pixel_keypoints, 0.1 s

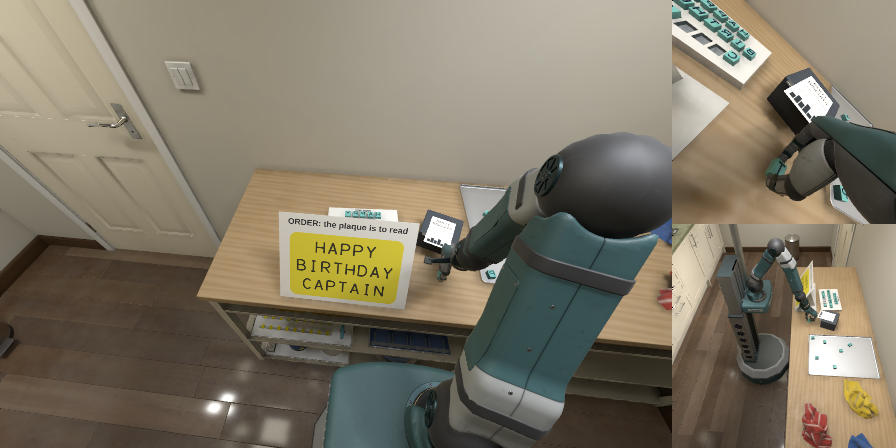R 319 149 809, -2 76 65, 30 -61 73, 10, tips 16 28 124, 15 63 126, 7 43 71. Base. Camera 747, 0 -64 -77

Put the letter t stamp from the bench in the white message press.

R618519474606567481605560472t501510497i501492498m500500498 B500500500
